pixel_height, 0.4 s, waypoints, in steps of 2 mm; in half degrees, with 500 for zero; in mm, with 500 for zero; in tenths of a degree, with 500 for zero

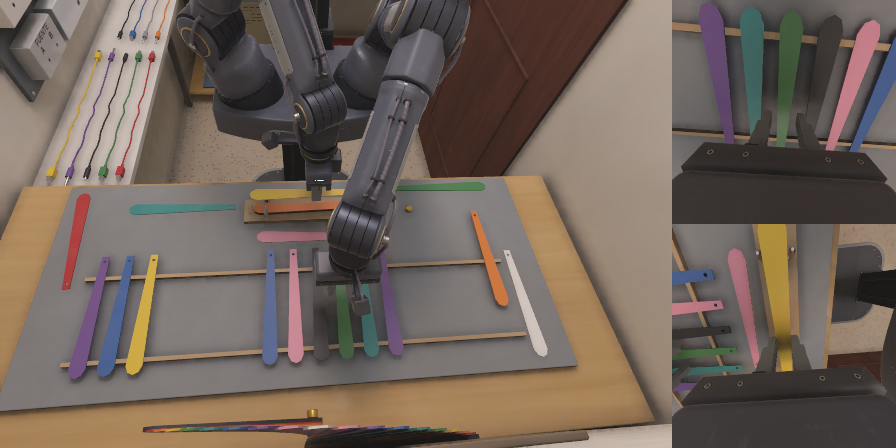R 3 641 475, 0 100 0, -8 0 100, 19. L 61 678 271, 0 100 0, -100 0 -8, 34. Base. Camera 1552, 6 85 52, 100 -7 0

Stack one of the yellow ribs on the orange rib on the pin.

R315190454500500500494 L341289433 B500500500
